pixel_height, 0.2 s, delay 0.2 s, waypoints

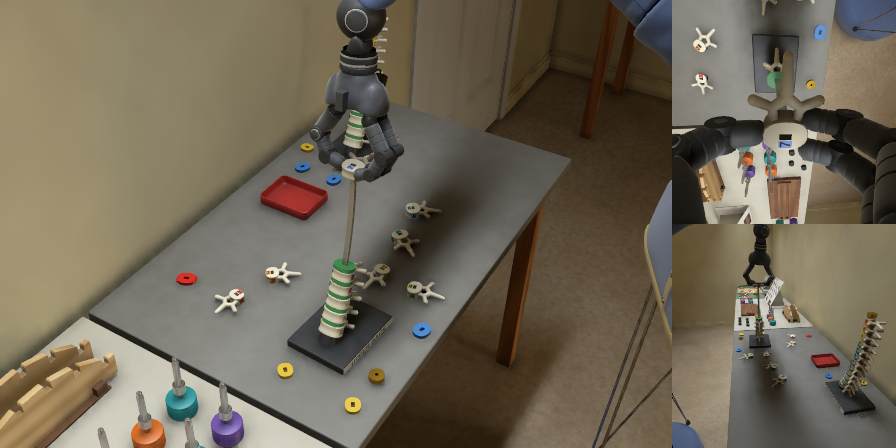R 29 822 1170, -4 98 -19, 81 -8 -59, 30, tips 0 -28 158, 15 25 160, -15 24 160. Base. Camera 1183, 0 62 78, 100 0 0

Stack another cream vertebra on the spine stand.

R351182340500500500485t500506498i500493498m500495498 B500500500
